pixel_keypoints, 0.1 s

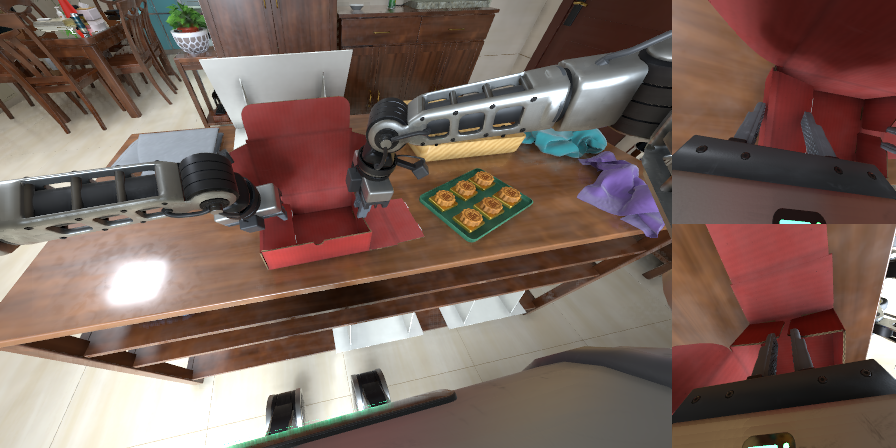R 56 -37 513, -11 53 84, 19 84 -51, 19. L -147 -14 499, 9 20 98, 97 -22 -5, 51. Base. Head -12 50. Camera 440, 0 -64 -77

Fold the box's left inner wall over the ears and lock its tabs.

R536423517521467516527491510 L417480515449490523420498508 B500500500 E501500
